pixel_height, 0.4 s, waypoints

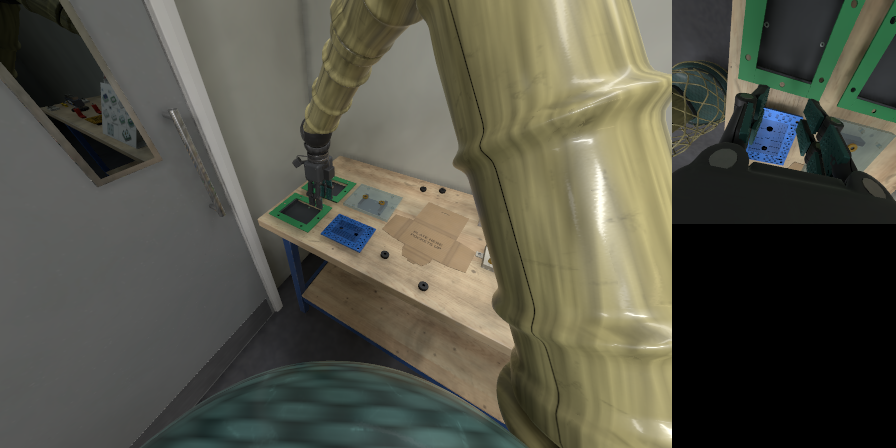R -52 474 618, 1 100 1, 54 -1 84, 48. Base. Camera 596, 0 70 72, 100 0 0

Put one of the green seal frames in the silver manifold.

R285201110500499501500 B500500500
